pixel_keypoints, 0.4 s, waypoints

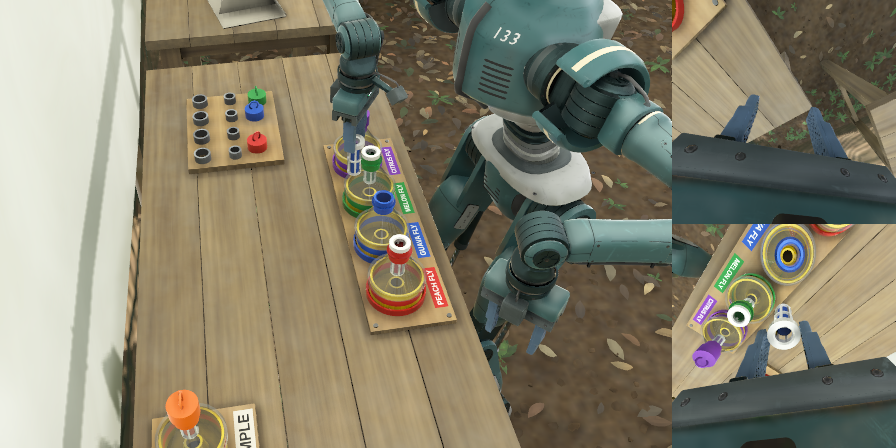R 35 -159 1300, -1 70 71, -40 65 -65, 37. L 270 168 1066, -1 71 71, 80 43 -42, 59. Base. Camera 1053, 0 -70 -71

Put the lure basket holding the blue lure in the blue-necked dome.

R555320470555390470545414472 L690587500697681500651643500 B500500500
